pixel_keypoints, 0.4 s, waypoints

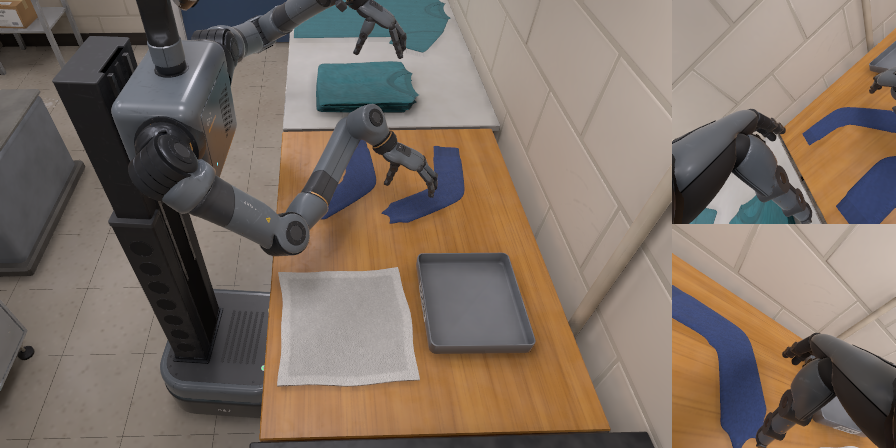R 195 -108 1310, 9 72 69, 97 11 -23, 96, tips 17 -13 122, 29 106 123, 6 107 125, -18 107 121. L 117 -472 1347, 0 68 74, -100 -5 4, 96, tips 17 13 122, 29 -106 123, 6 -107 125, -18 -107 121. Base. Camera 1855, 0 -68 -74

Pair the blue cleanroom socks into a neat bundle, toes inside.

R569389510545430518583454507t500500500i500500500m500500500r500500500 L544176500 B500500500
